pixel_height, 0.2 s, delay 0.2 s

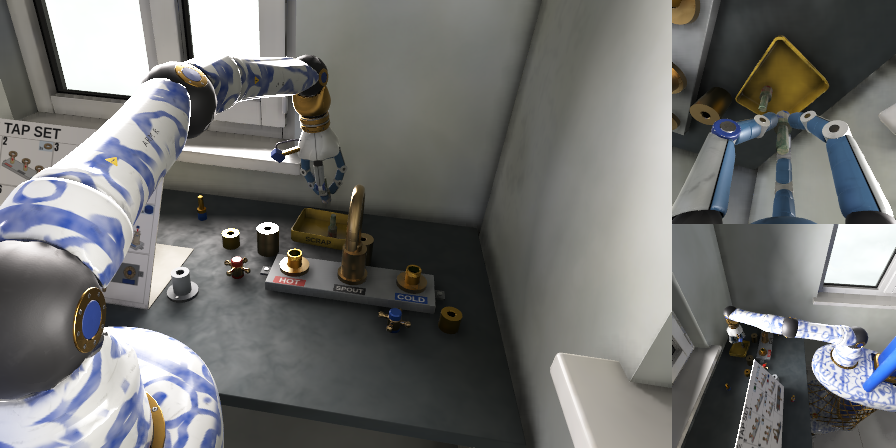R 3 454 883, 17 98 8, 5 -8 100, 15, tips 0 -16 146, 12 7 146, -14 8 146. Base. Camera 564, 3 52 85, 100 -6 0

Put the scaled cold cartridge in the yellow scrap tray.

R323193100501501499486t500508497i490494495m510494495 B500500500
